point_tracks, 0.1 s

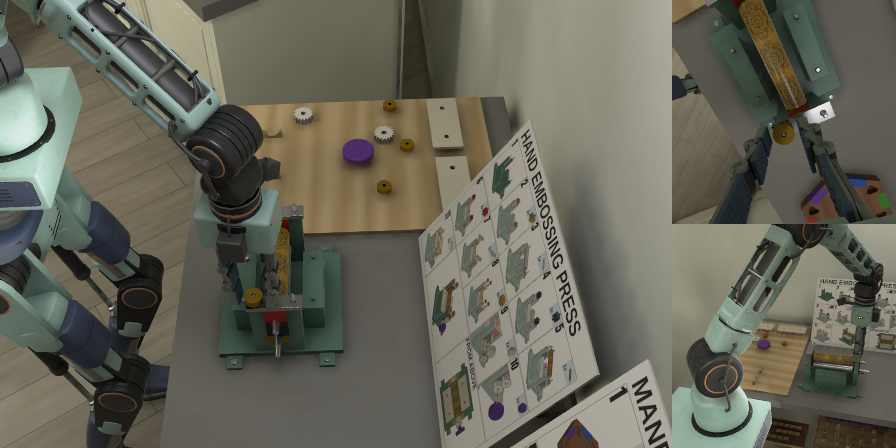R -115 93 1101, 3 65 76, 99 10 -13, 36. Base. Camera 1046, -3 -65 -76
0: (241.3, 234.4, 1.011)
1: (232.2, 287.9, 1.105)
2: (271.7, 292.3, 1.098)
base: (0.000, 0.000, 0.000)

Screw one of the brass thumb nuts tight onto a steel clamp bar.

0: (241.0, 234.4, 1.011)
1: (232.1, 296.3, 1.096)
2: (271.0, 284.1, 1.107)
